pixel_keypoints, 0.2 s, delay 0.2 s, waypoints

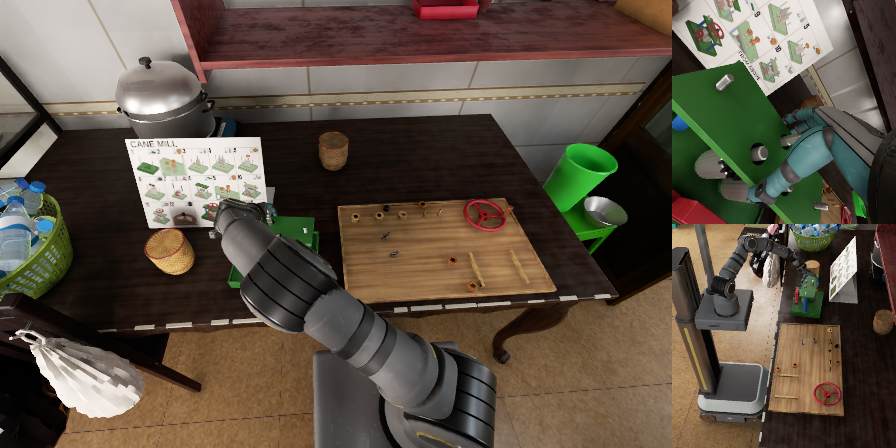R -187 9 808, 18 57 80, 1 -81 58, 81, tips 15 -15 100, 25 83 105, 0 82 108. Base. Camera 1544, 0 -61 -79

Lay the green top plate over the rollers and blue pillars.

R414462502429526501434483501t498485489i493527484m502526485 B501500500
